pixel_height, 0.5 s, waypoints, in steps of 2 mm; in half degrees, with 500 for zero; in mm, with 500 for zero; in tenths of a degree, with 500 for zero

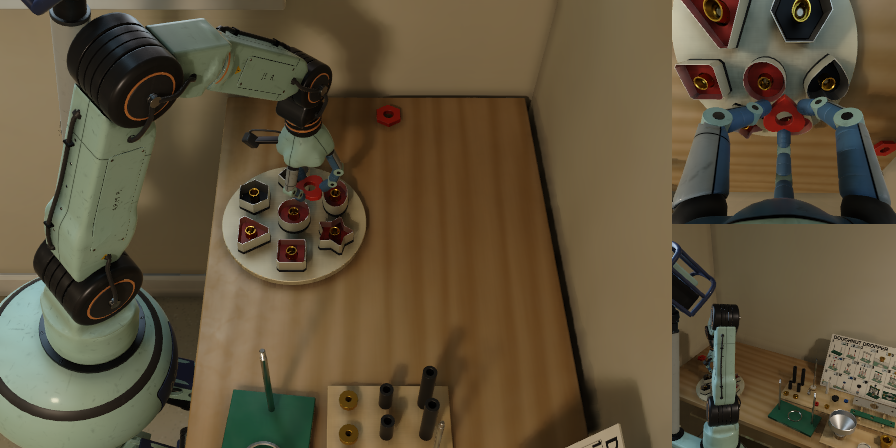R -52 1102 903, 2 100 -1, 51 0 86, 36, tips 0 -25 146, 22 13 146, -23 13 146. Base. Camera 1987, 0 80 60, 100 0 0

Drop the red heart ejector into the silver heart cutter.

R293165434502499501485t500504499i493496497m506496498 B500500500
